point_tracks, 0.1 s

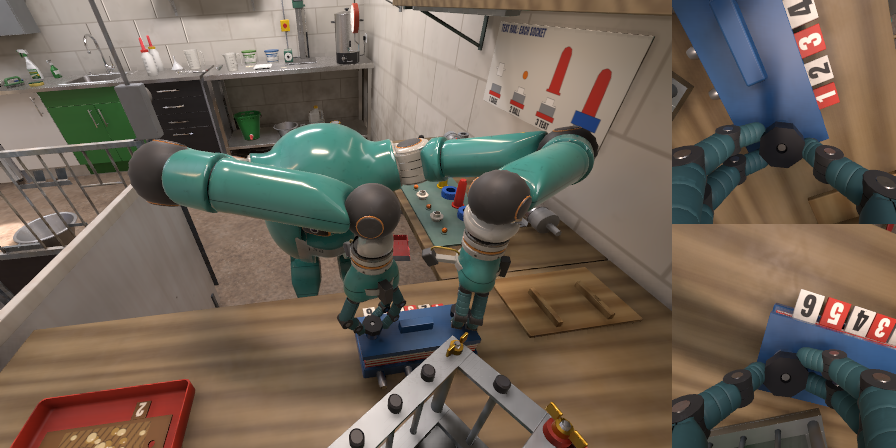R 61 171 526, 7 80 60, 89 -32 33, 24, tips 0 -21 145, 12 18 146, -12 21 146. L 225 153 537, 5 80 60, 30 -59 76, 24, tips 0 20 145, 12 -23 147, -12 -18 146. Base. Camera 552, -5 -80 -60
0: (370.5, 273.2, 0.454)
1: (359.4, 326.8, 0.519)
2: (380.8, 316.0, 0.533)
3: (0.000, -0.021, 0.145)
4: (0.012, 0.018, 0.146)
5: (-0.012, 0.021, 0.146)
10: (477.1, 259.8, 0.465)
11: (461.4, 299.4, 0.553)
12: (461.9, 319.2, 0.520)
13: (0.000, 0.020, 0.145)
14: (0.012, -0.023, 0.147)
15: (-0.012, -0.018, 0.146)
base: (0.000, 0.000, 0.000)

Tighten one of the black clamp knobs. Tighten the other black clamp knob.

0: (370.8, 273.0, 0.453)
1: (363.4, 324.9, 0.521)
2: (377.9, 317.9, 0.530)
3: (0.000, 0.004, 0.133)
4: (0.012, 0.002, 0.139)
5: (-0.012, -0.001, 0.137)
10: (476.4, 259.6, 0.465)
11: (461.1, 302.3, 0.547)
12: (461.0, 315.5, 0.526)
13: (0.000, -0.005, 0.133)
14: (0.012, 0.003, 0.137)
15: (-0.012, -0.001, 0.139)
